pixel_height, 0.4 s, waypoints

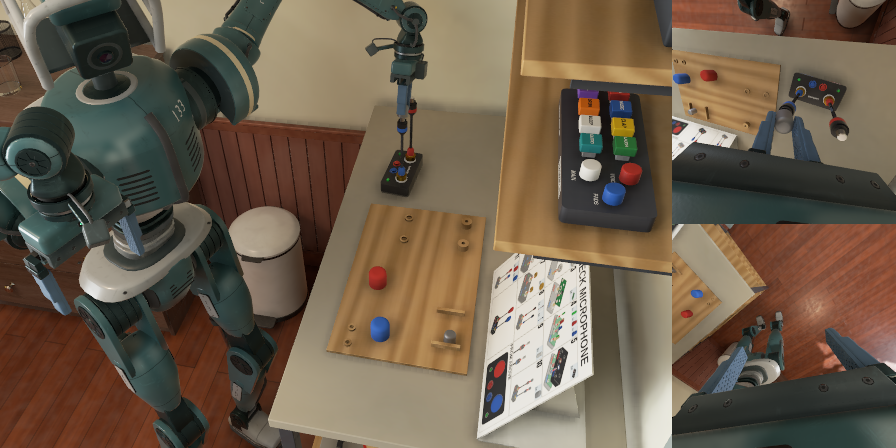R -339 619 567, 0 100 0, -60 0 -80, 110. L 108 904 1324, -9 96 -26, 33 27 90, 24. Base. Camera 1152, -4 69 72, 100 6 0

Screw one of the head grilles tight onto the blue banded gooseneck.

R099273533 L402110238500500500490 B500500500
